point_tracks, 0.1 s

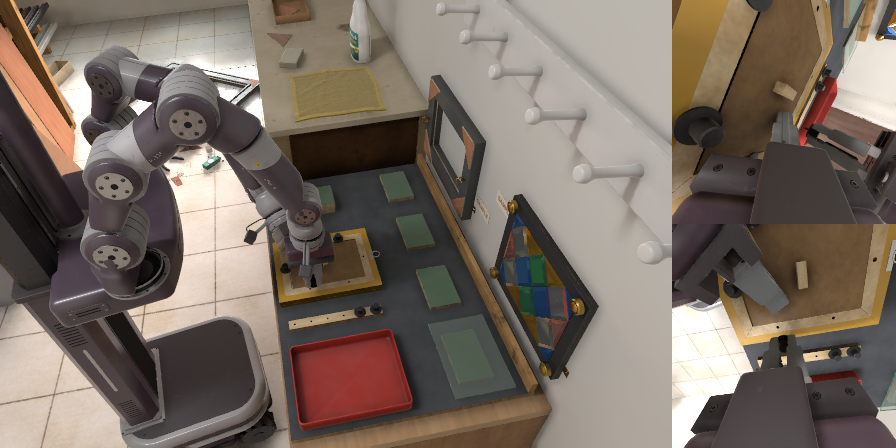R -51 120 1070, 4 70 71, 98 -16 10, 13. L -61 107 1136, 51 86 -6, 30 -25 -92, 0. Base. Camera 923, -5 -71 -71
0: (307.2, 240.6, 0.984)
1: (304.5, 279.0, 1.068)
2: (319.2, 276.4, 1.071)
10: (282.7, 225.0, 1.144)
11: (309.9, 268.5, 1.127)
12: (307.7, 269.9, 1.145)
base: (0.000, 0.000, 0.000)

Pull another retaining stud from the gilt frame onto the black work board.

0: (323.2, 251.0, 0.962)
1: (321.8, 288.9, 1.046)
2: (331.0, 287.3, 1.048)
10: (283.2, 228.4, 1.150)
11: (309.7, 272.1, 1.137)
12: (307.4, 273.2, 1.155)
